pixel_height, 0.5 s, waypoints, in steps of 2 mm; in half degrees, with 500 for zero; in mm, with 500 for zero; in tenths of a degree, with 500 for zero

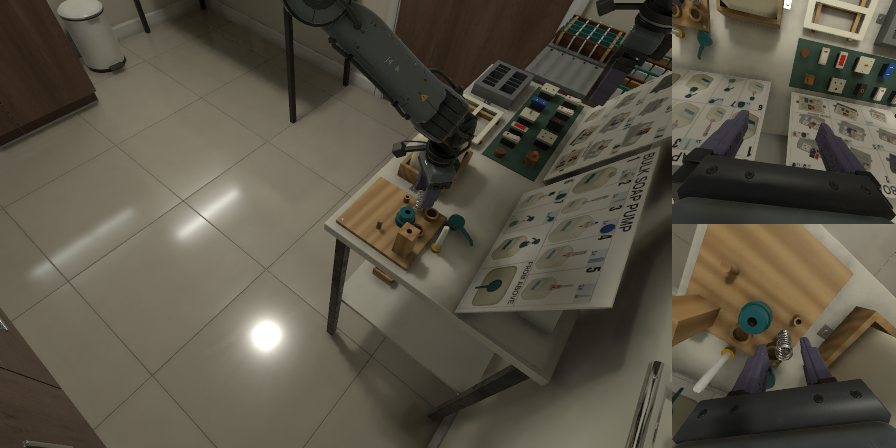R 247 654 552, -1 100 0, -10 0 99, 45. L 578 414 656, 0 100 0, 63 0 78, 94. Base. Camera 1505, 5 82 57, 100 -6 0

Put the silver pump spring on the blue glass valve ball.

R423195423500500500474 L606085545 B500500500
